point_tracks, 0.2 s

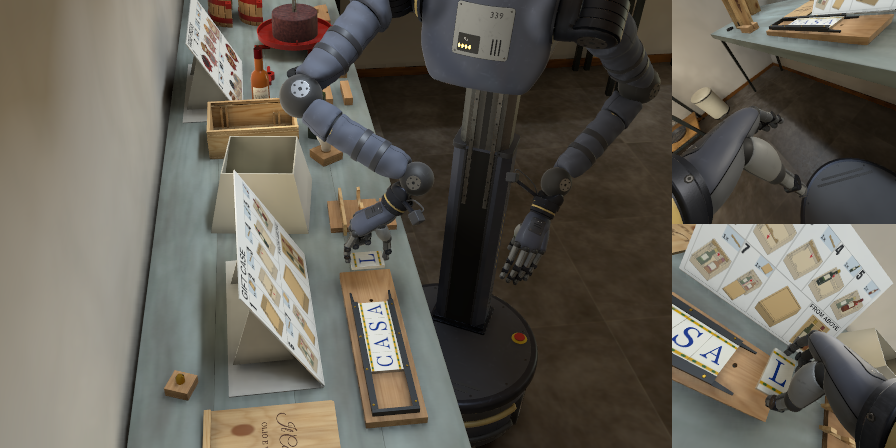R 69 74 1687, -1 79 61, -99 6 -10, 48, tips 15 4 125, 15 88 126, 6 45 63, -10 42 56, -22 41 51. L 425 91 1836, -30 70 65, 30 -58 76, 96, tips 15 12 123, 21 -106 124, 4 -106 125, -12 -107 122, -28 -104 102. Base. Camera 1960, 0 -79 -61
0: (367.3, 213.3, 1.613)
1: (380.2, 254.7, 1.690)
2: (350.6, 256.7, 1.683)
3: (0.015, 0.004, 0.125)
4: (0.015, 0.088, 0.126)
5: (0.006, 0.045, 0.063)
6: (-0.010, 0.042, 0.056)
7: (-0.022, 0.041, 0.051)
10: (530.8, 225.9, 1.758)
11: (510.4, 245.7, 1.880)
12: (504.7, 274.6, 1.792)
13: (0.015, 0.012, 0.123)
14: (0.021, -0.106, 0.124)
15: (0.004, -0.106, 0.125)
16: (-0.012, -0.107, 0.122)
17: (-0.028, -0.104, 0.102)
base: (0.000, 0.000, 0.000)

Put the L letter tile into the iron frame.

0: (369.4, 220.1, 1.617)
1: (379.1, 261.4, 1.693)
2: (356.1, 263.1, 1.688)
3: (0.016, 0.021, 0.124)
4: (0.016, 0.071, 0.125)
6: (-0.010, 0.043, 0.056)
7: (-0.021, 0.041, 0.052)
10: (530.6, 225.8, 1.759)
11: (510.3, 245.7, 1.880)
12: (504.5, 274.6, 1.792)
